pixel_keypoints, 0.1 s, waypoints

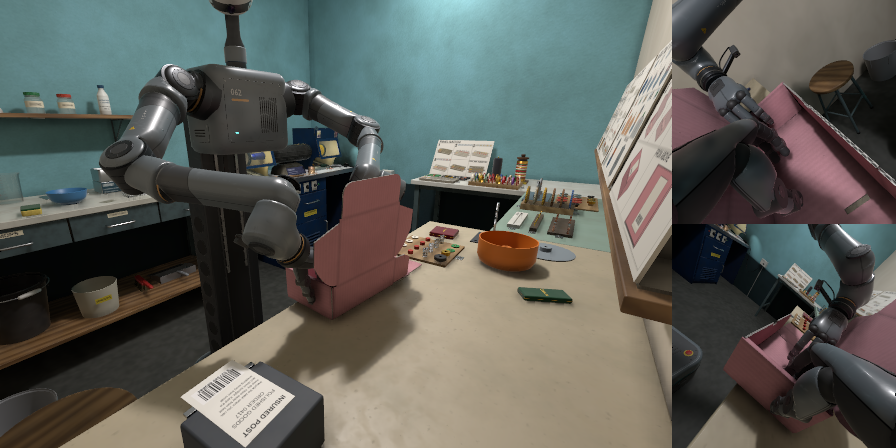R -42 146 677, 9 92 39, 60 -36 72, 18, tips 18 33 125, 25 69 126, 6 67 127, -14 63 122. L 54 120 779, 5 97 25, 70 -21 68, 49, tips 17 -14 124, 27 -79 125, 6 -80 125, -16 -80 121. Base. Camera 1204, -1 -96 -30

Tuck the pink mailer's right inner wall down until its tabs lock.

R472526502475605508483597493t500513497i499494498m500495499r501495498 L519510504529572506511587505t500500500i500500500m500500500r500501500 B500500500
